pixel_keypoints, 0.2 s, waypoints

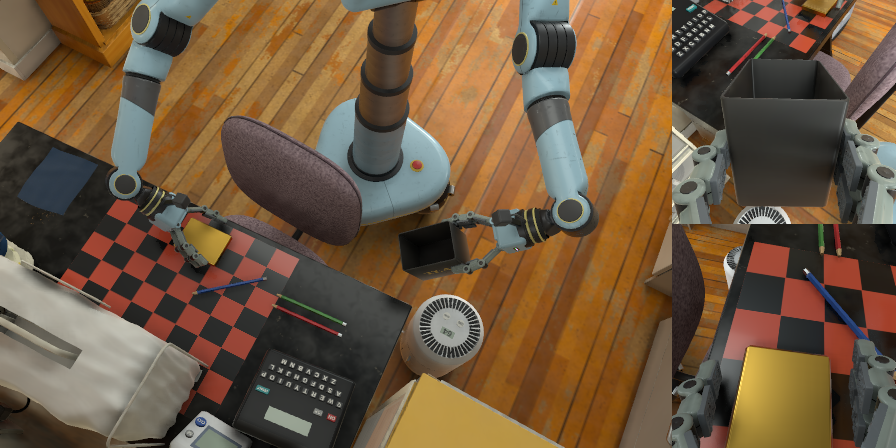R -274 41 1196, 70 55 45, -32 81 -49, 96. L 225 46 1037, -81 27 52, -6 -92 38, 77. Camera 1153, 0 -38 -93

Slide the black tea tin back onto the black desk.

R344483478402493477382559476 L675510500611503498617565502
